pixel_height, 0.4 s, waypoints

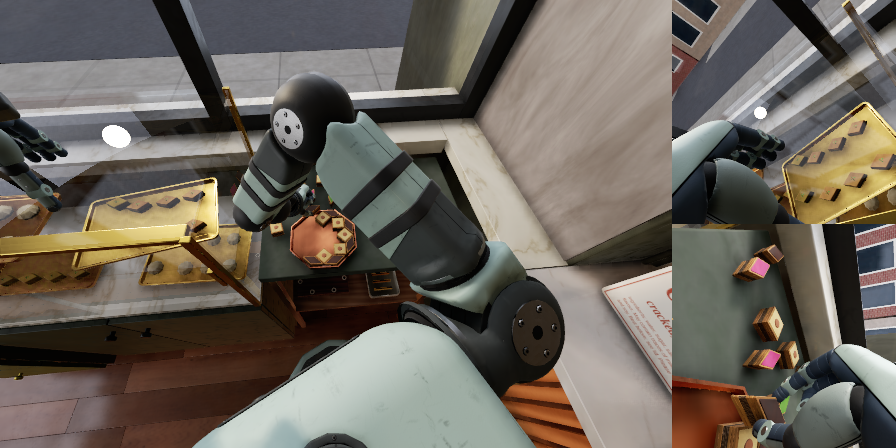R -75 564 401, 42 91 8, -9 -5 99, 10, tips 13 25 104, 13 57 105, 5 37 57, -8 35 51. L -352 223 209, 0 100 0, 50 0 -87, 81, tips 13 10 103, 18 -89 104, 3 -89 105, -11 -90 102. Base. Head -30 58. Camera 616, 0 85 53, 100 0 0

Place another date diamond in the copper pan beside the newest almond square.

R309211039502499498490t500502500i500497499m500500501r500500500 L051174392 B500500500
